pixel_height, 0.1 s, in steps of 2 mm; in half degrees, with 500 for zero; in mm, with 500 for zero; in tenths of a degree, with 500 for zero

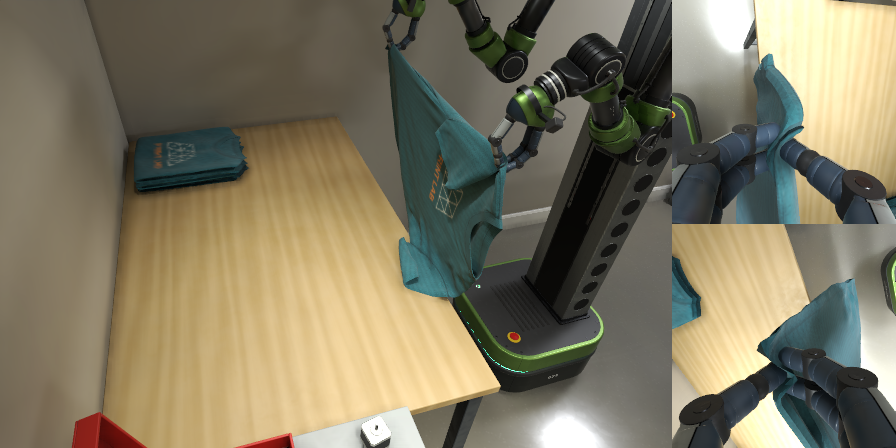R 172 476 1369, -28 95 -12, 96 28 -3, 0, tips 0 -6 144, 12 4 147, -12 4 146. L 337 507 809, -29 95 -11, -94 -30 -13, 0, tips 0 4 144, 12 -11 146, -12 -10 146. Base. Camera 1716, 1 64 77, 100 -1 0

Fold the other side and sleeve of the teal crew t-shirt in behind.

R395044622500500501500t500531479i500473483m500476486 L504159606500500501500t500470479i500525487m500526486
